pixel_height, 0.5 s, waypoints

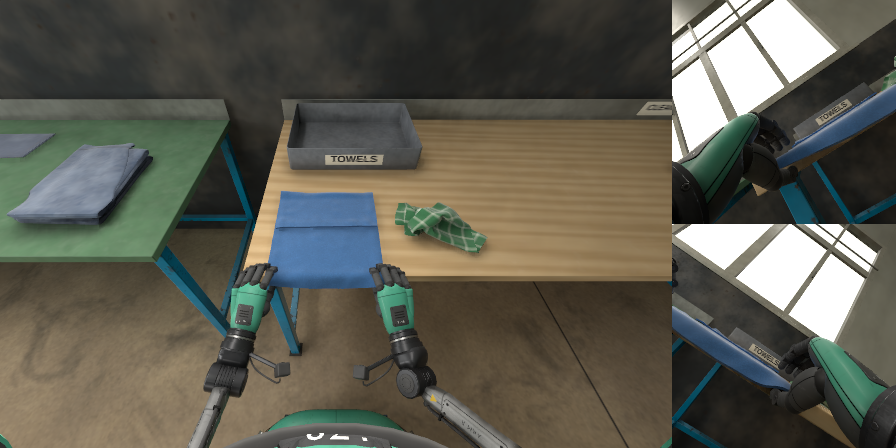R 96 562 322, -16 47 87, -9 -88 46, 32, tips 15 23 125, 21 70 125, 4 71 125, -13 69 122, -28 76 110. L -156 563 325, 15 47 87, -7 89 -46, 33, tips 15 -22 124, 21 -70 125, 4 -69 125, -12 -70 122, -28 -74 109. Base. Head 0 45. Camera 569, 0 74 67, 100 0 0

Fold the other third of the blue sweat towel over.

R375279012500500500484t500509500i500492500m500492500r500490500l500493500 L270278011500500500484t500492500i500508500m500510500r500512500l500510500 B500500500
